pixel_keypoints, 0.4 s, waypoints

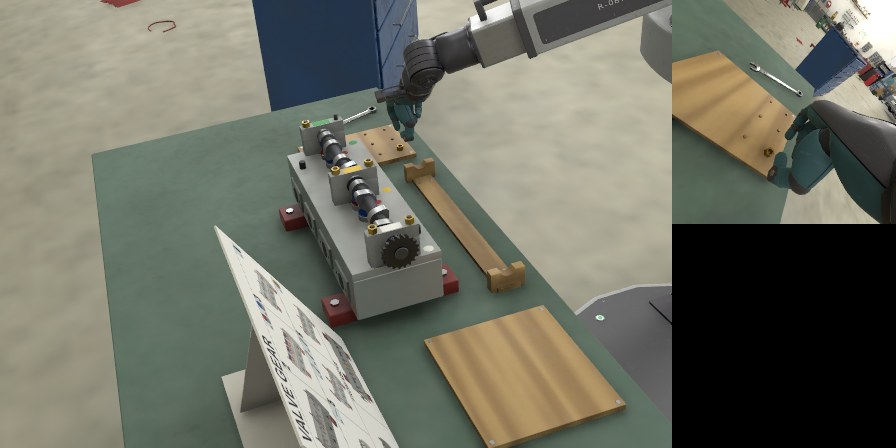R 138 -185 1774, 11 83 55, -30 -50 81, 8, tips 18 29 104, 18 67 105, 6 36 87, -9 31 78, -18 32 70. Base. Camera 850, -12 -83 -55

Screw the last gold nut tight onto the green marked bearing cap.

R559313509567395507561385510t500500500i500499499m500500500r500500499l500500501 B500500500
